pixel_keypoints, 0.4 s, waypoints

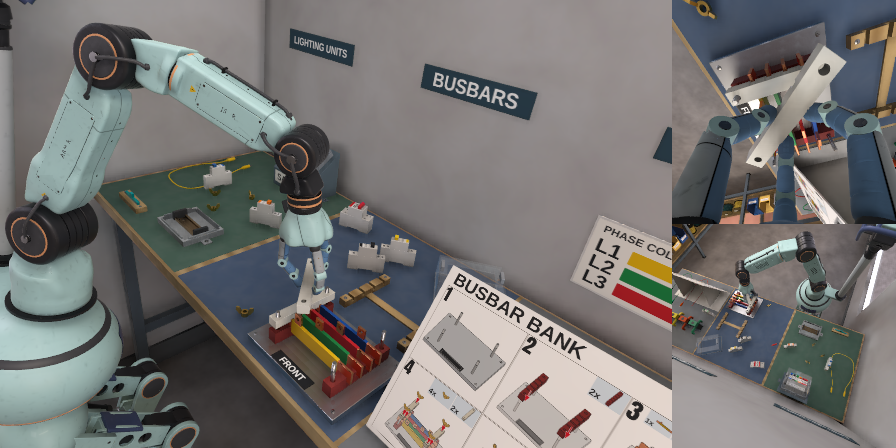R -52 104 849, 1 89 46, 100 2 -7, 32, tips 0 -16 149, 23 16 147, -23 16 148. Base. Camera 654, 9 -86 -50

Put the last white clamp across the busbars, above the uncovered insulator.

R513543425498623441515636424t500517491i497489498m503489498
